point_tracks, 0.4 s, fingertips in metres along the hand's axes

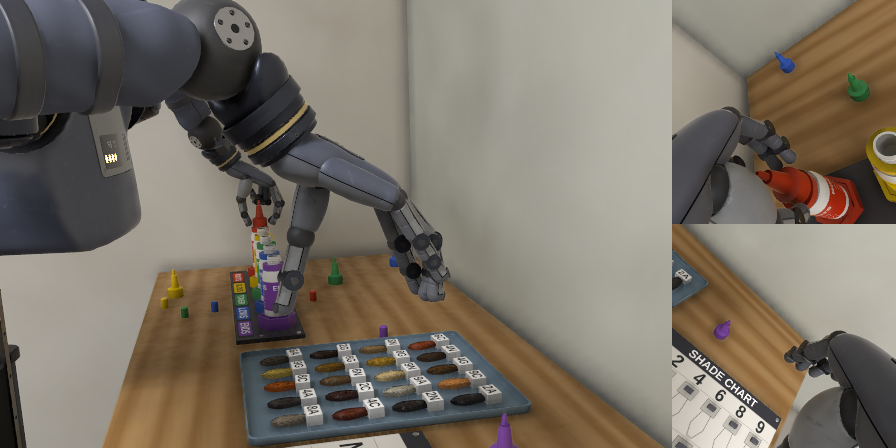R 15 55 575, 5 98 18, 95 -10 29, 96, tips 15 -12 123, 21 106 124, 4 106 125, -13 107 122, -28 104 102. L -167 -11 1548, 4 98 18, -95 10 -31, 37, tips 15 -21 124, 24 -72 126, 6 -73 125, -10 -40 66, -21 -39 59. Base. Camera 395, -5 -98 -18
0: (347.1, 142.8, 0.553)
1: (284.5, 299.3, 0.558)
2: (418.6, 281.4, 0.591)
3 thumb: (0.015, -0.012, 0.123)
4 index: (0.021, 0.106, 0.124)
5 middle: (0.004, 0.106, 0.125)
6 ring: (-0.013, 0.107, 0.122)
7 little: (-0.028, 0.104, 0.102)
10: (256.0, 163.8, 1.527)
11: (246.6, 219.4, 1.539)
12: (272.0, 216.9, 1.557)
13 thumb: (0.015, -0.021, 0.124)
14 index: (0.024, -0.072, 0.126)
15 middle: (0.006, -0.073, 0.125)
16 ring: (-0.010, -0.040, 0.066)
17 little: (-0.021, -0.039, 0.059)
base: (0.000, 0.000, 0.000)

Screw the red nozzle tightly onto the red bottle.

0: (346.7, 142.8, 0.553)
1: (284.2, 299.2, 0.558)
2: (418.3, 281.3, 0.592)
10: (255.8, 163.9, 1.528)
11: (249.1, 220.3, 1.528)
12: (268.4, 216.4, 1.569)
16 ring: (-0.010, -0.040, 0.067)
17 little: (-0.021, -0.039, 0.060)
